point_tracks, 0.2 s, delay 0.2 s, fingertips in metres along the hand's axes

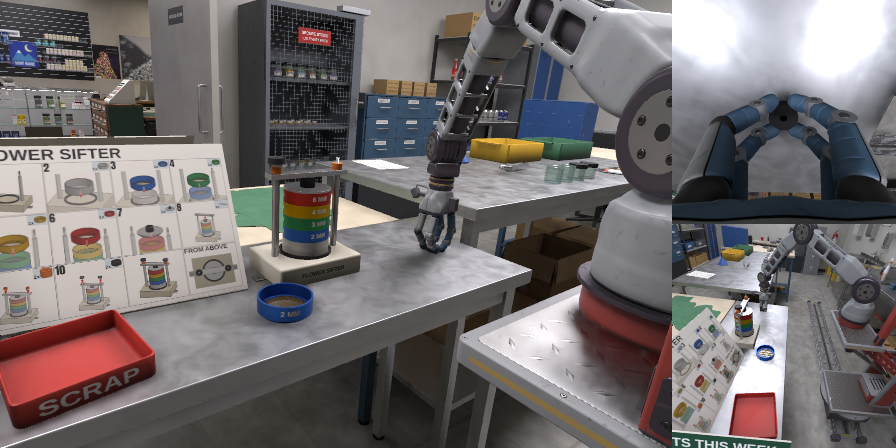R 248 55 1108, -6 95 30, 78 -14 61, 9, tips 19 -13 145, 18 12 145, -18 11 145, -18 -12 145. Base. Camera 382, 6 -95 -29
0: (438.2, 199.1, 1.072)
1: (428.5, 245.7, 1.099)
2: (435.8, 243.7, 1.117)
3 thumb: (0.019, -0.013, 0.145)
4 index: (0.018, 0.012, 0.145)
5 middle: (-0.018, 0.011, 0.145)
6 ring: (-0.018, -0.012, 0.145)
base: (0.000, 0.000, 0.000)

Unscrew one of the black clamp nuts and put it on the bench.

0: (438.1, 199.3, 1.072)
1: (426.9, 246.4, 1.095)
2: (437.2, 243.6, 1.120)
3 thumb: (0.019, -0.026, 0.147)
4 index: (0.018, 0.024, 0.147)
5 middle: (-0.018, 0.024, 0.147)
6 ring: (-0.018, -0.025, 0.147)
